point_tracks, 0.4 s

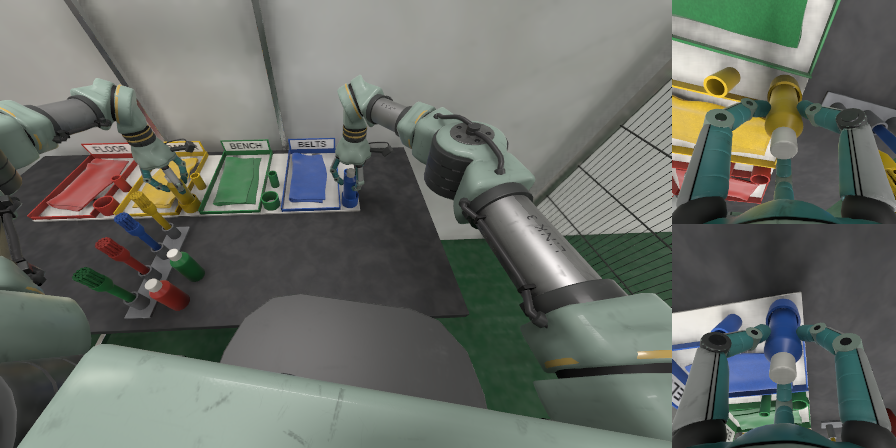R 46 -129 683, 0 61 79, -59 64 -49, 36, tips 0 -26 146, 21 12 146, -24 14 146. L -474 -114 668, 0 61 79, 74 54 -41, 36, tips 0 25 146, 22 -13 146, -24 -14 146. Base. Head 8 52. Camera 1382, 0 -61 -79
0: (352.6, 145.8, 0.588)
1: (355.0, 175.7, 0.696)
2: (344.7, 185.6, 0.669)
3: (0.000, -0.026, 0.146)
4: (0.021, 0.012, 0.146)
5: (-0.024, 0.014, 0.146)
10: (150.2, 149.9, 0.573)
11: (180.5, 189.3, 0.657)
12: (172.1, 180.5, 0.680)
13: (0.000, 0.025, 0.146)
14: (0.022, -0.013, 0.146)
15: (-0.024, -0.014, 0.146)
base: (0.000, 0.000, 0.000)
head: (0.141, 0.908)

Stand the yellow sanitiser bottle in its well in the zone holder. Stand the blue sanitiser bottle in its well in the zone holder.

0: (352.1, 151.4, 0.600)
1: (353.3, 181.1, 0.705)
2: (345.8, 188.4, 0.685)
3: (0.000, -0.014, 0.141)
4: (0.006, 0.004, 0.139)
5: (-0.008, 0.004, 0.139)
10: (154.0, 155.1, 0.586)
11: (182.2, 192.0, 0.672)
12: (176.0, 185.5, 0.689)
13: (0.000, 0.014, 0.141)
14: (0.007, -0.004, 0.139)
15: (-0.008, -0.005, 0.140)
